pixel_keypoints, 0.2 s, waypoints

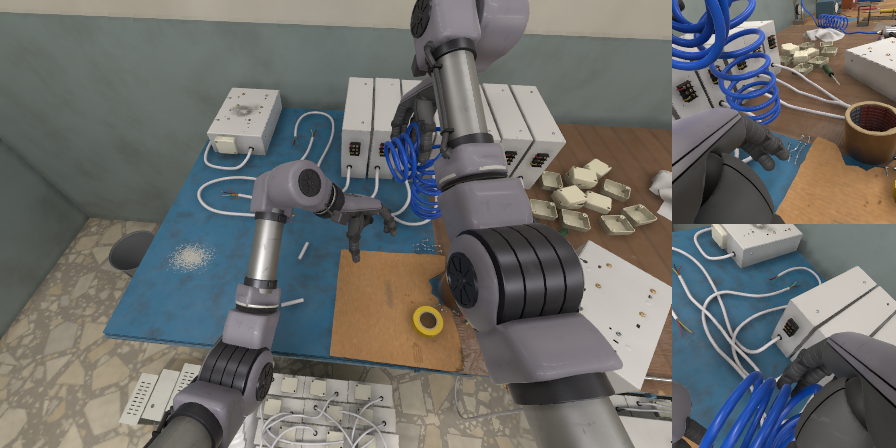R 141 -144 560, -3 84 54, -29 -52 80, 69, tips 15 4 124, 24 89 125, 5 88 126, -14 82 122, -35 81 109. L 78 38 616, 28 79 54, -74 54 -40, 86, tips 15 4 124, 25 -97 126, 5 -97 125, -11 -40 66, -27 -38 60. Base. Head 6 54. Camera 647, 0 -58 -81

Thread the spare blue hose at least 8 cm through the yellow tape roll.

R586279494585393503566376485t500506500i500497500m500497500r500499500l500500500 L529453490524549492559505492t500500500i500500500m500500500r500500500l500500500
